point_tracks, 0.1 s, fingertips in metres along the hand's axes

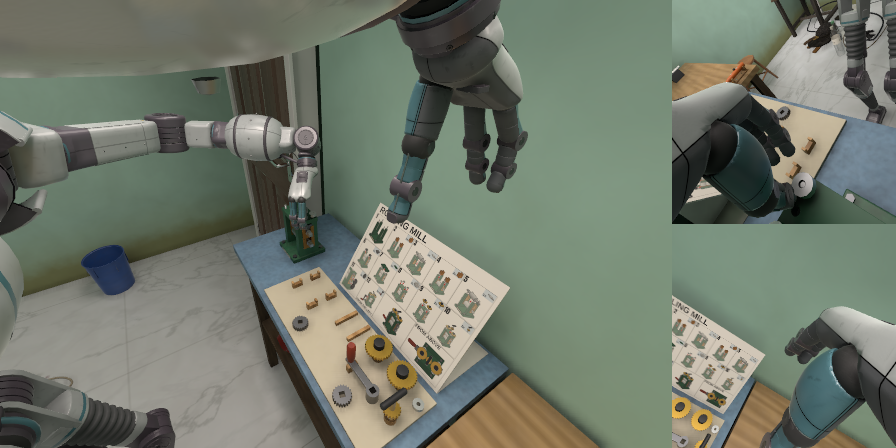R 124 -39 338, 1 83 55, 83 -31 46, 119, tips 21 -14 152, 30 130 154, 6 130 155. L -113 -13 984, 2 85 53, 4 -53 85, 31, tips 16 -32 153, 33 -83 155, 9 -83 155. Camera 721, -1 -83 -56
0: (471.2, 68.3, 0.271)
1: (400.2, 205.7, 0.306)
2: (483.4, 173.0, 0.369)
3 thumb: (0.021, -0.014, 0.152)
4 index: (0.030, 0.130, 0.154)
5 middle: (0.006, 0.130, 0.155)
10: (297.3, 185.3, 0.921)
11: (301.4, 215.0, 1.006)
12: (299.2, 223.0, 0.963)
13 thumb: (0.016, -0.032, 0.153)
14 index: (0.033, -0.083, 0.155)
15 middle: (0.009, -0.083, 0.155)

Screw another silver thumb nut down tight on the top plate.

0: (470.1, 67.2, 0.270)
1: (399.0, 205.4, 0.305)
2: (482.7, 172.4, 0.368)
10: (295.2, 186.0, 0.915)
11: (299.2, 216.8, 0.995)
12: (297.5, 223.1, 0.961)
13 thumb: (0.025, -0.043, 0.151)
14 index: (0.033, -0.084, 0.155)
